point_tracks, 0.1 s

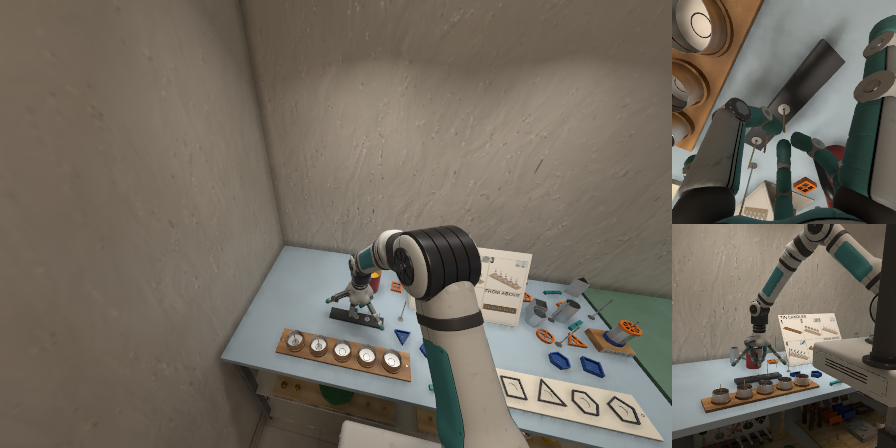R 84 333 884, 0 80 59, 49 -52 70, 16, tips 0 -16 132, 112 -37 129, 10 13 133, -9 13 133, -113 -36 129. Base. Camera 1709, 0 -81 -59
0: (358.1, 288.1, 0.813)
1: (354.3, 310.9, 0.872)
2: (358.1, 303.8, 0.897)
3: (0.000, -0.016, 0.132)
4: (0.112, -0.037, 0.129)
5: (0.010, 0.013, 0.133)
6: (-0.009, 0.013, 0.133)
7: (-0.113, -0.036, 0.129)
base: (0.000, 0.000, 0.000)

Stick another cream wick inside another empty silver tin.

0: (357.9, 290.3, 0.821)
1: (354.0, 312.8, 0.879)
2: (357.8, 305.6, 0.905)
4: (0.113, -0.037, 0.129)
5: (0.009, 0.012, 0.133)
6: (-0.010, 0.013, 0.133)
